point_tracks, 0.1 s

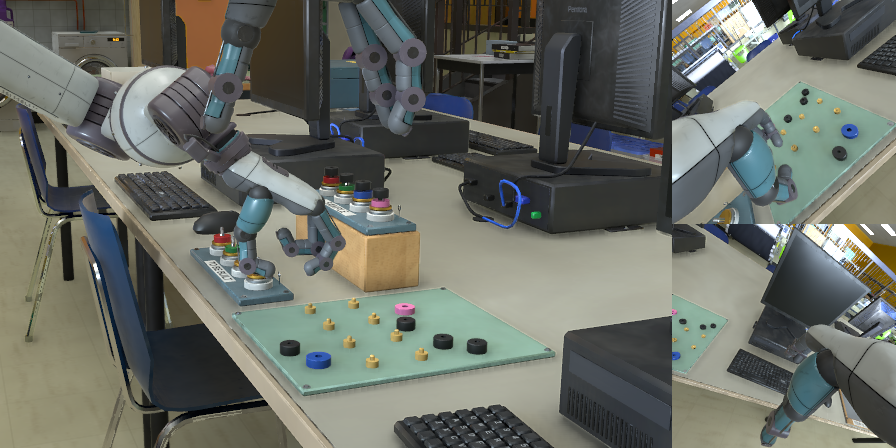R -23 -90 749, -1 97 23, 98 -4 19, 119, tips 21 -14 152, 30 130 154, 6 130 155. L -61 68 1246, 2 97 23, -99 6 -16, 21, tips 24 -30 134, 25 -87 135, 9 -55 93. Base. Camera 428, 1 -97 -23
0: (306.5, -48.2, 0.722)
1: (218.2, 110.6, 0.736)
2: (391.4, 108.0, 0.763)
3: (0.021, -0.014, 0.152)
4: (0.030, 0.130, 0.154)
5: (0.006, 0.130, 0.155)
10: (285.5, 185.3, 1.219)
11: (273.2, 275.9, 1.243)
12: (303.8, 273.8, 1.250)
13: (0.024, -0.030, 0.134)
14: (0.025, -0.087, 0.135)
15: (0.009, -0.055, 0.093)
base: (0.000, 0.000, 0.000)

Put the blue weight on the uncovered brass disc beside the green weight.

0: (306.4, -48.4, 0.722)
1: (218.2, 110.5, 0.736)
2: (391.5, 107.9, 0.763)
10: (297.3, 196.3, 1.167)
11: (284.7, 290.7, 1.191)
12: (316.8, 288.2, 1.198)
